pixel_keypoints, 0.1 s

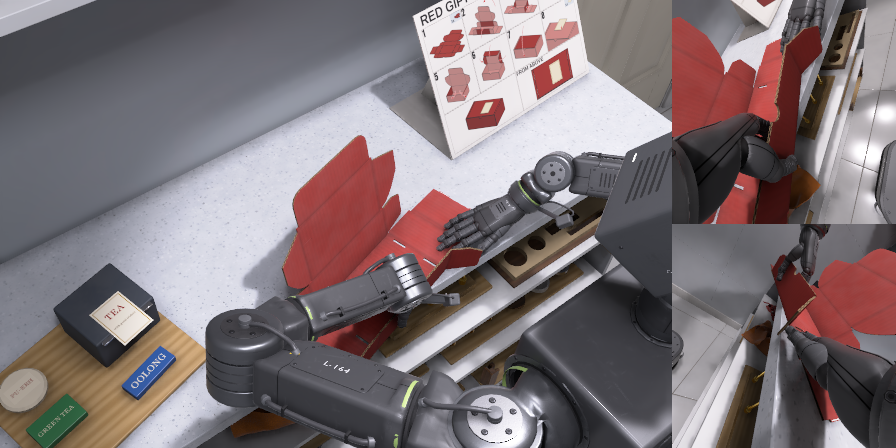R 277 46 1476, -13 64 76, -94 17 -31, 26, tips 47 87 62, 23 120 81, 4 131 83, -15 122 82, -34 103 71. L 105 164 1325, 1 79 61, 6 61 -79, 32, tips 18 -36 102, 14 -82 105, 4 -79 105, -11 -81 102, -23 -81 89. Base. Camera 2021, 1 -61 -79

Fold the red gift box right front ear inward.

R661457499654517499636524501t503499499i501496504m503487513r502496504l500500500 L563566504562662504559634501t495511502i503513500m500512500r500512500l500511502 B500500500
